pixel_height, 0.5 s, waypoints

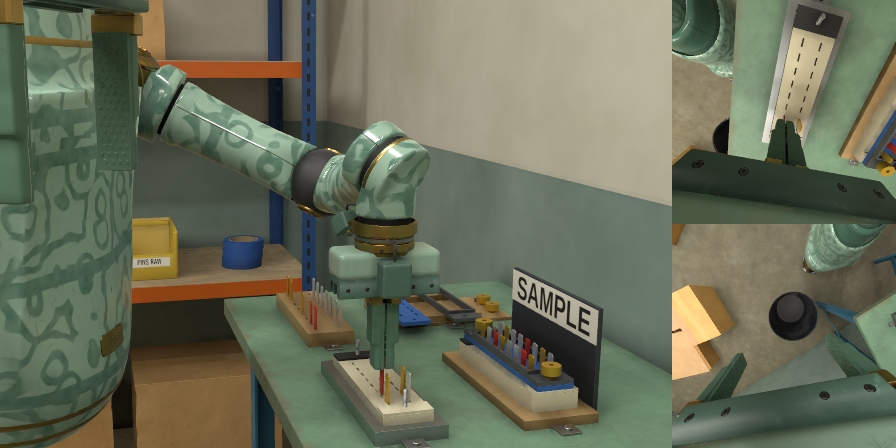R -130 47 418, 0 100 0, 14 0 99, 110. L 52 312 892, 0 100 0, 96 0 26, 0. Base. Camera 384, 0 18 98, 100 -1 0

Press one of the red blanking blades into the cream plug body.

R069159337 L382360066500500500499
